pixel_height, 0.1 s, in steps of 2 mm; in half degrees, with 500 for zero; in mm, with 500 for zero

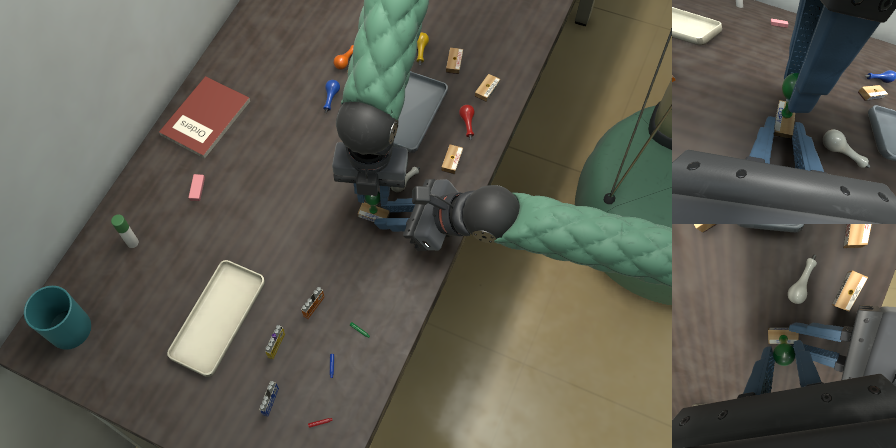R -28 1169 661, 0 100 0, 99 0 -15, 27. L -7 1222 651, -78 55 31, 37 0 93, 24. Camera 2022, -7 88 46, 100 8 0

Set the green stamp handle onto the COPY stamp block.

R372194427501547501497 L385214400500500500477
